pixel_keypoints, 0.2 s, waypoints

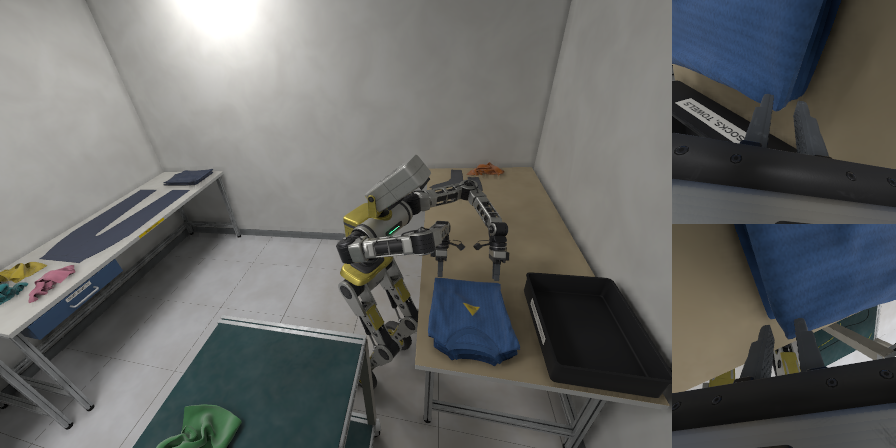R 472 223 1423, 1 98 18, -29 17 -94, 24. L 692 230 1358, -2 100 7, 29 -7 95, 24. Base. Camera 1913, -13 -83 -54

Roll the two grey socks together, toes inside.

R604527486603562490603568490 L660529486658568491660572491 B500500500
